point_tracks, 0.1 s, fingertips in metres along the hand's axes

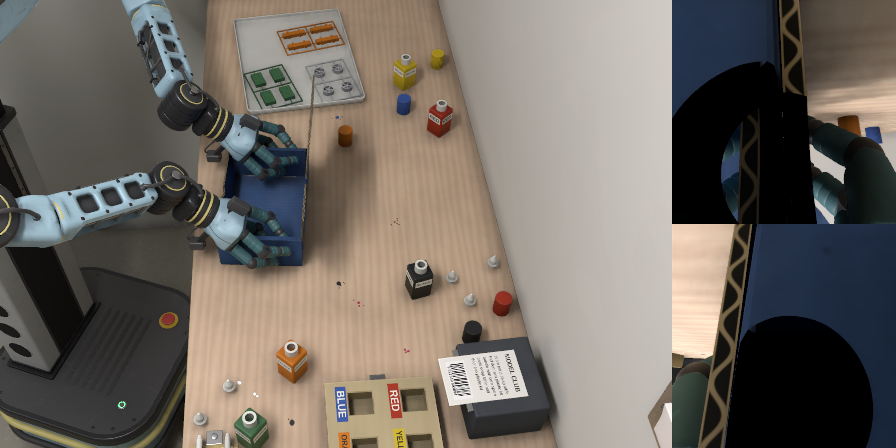R -99 41 1329, 78 44 44, 2 -72 69, 4, tips 18 -13 131, 19 7 130, -19 6 130, -19 -15 131. L -90 -119 1460, 80 39 47, 4 -80 60, 6, tips 18 8 130, 19 -14 128, -19 -11 130, -19 9 130. Base. Camera 1903, 0 -64 -77
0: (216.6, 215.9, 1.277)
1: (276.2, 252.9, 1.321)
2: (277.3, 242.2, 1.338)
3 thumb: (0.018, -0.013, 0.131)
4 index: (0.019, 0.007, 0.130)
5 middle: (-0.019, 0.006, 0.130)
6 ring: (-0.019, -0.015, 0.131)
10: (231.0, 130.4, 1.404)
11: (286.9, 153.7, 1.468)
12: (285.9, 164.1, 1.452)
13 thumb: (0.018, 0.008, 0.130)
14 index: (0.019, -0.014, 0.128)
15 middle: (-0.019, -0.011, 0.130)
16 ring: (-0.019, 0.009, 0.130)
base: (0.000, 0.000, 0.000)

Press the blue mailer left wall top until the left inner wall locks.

0: (216.5, 220.8, 1.285)
1: (276.8, 255.6, 1.329)
2: (277.7, 246.8, 1.343)
3 thumb: (0.019, -0.003, 0.127)
4 index: (0.019, -0.004, 0.125)
5 middle: (-0.019, -0.005, 0.125)
6 ring: (-0.019, 0.000, 0.125)
10: (231.9, 137.0, 1.414)
11: (287.3, 160.9, 1.476)
12: (286.5, 169.0, 1.464)
13 thumb: (0.018, 0.001, 0.127)
14 index: (0.019, -0.013, 0.127)
15 middle: (-0.019, 0.000, 0.125)
16 ring: (-0.019, -0.002, 0.125)
